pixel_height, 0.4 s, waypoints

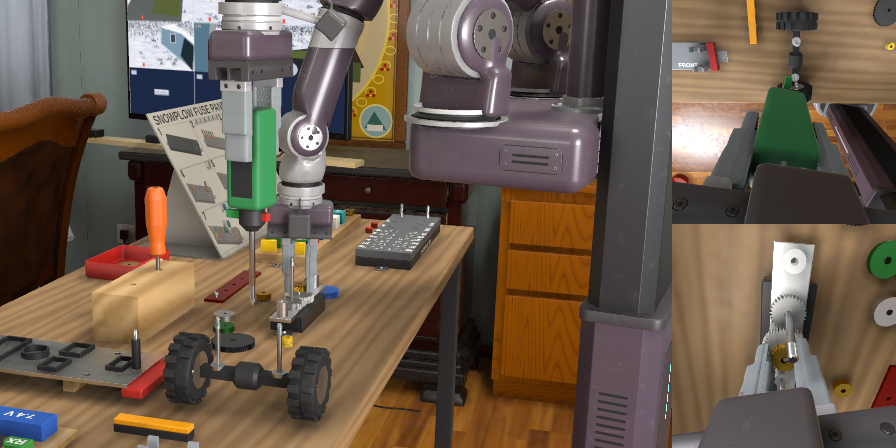R -47 403 1382, 0 100 0, -100 0 0, 21. L -87 147 1021, 0 100 0, 44 0 90, 46. Base. Camera 461, 0 22 98, 100 -2 0

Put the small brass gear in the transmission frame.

R299285053500500500479 L251145315500500500490 B500500500
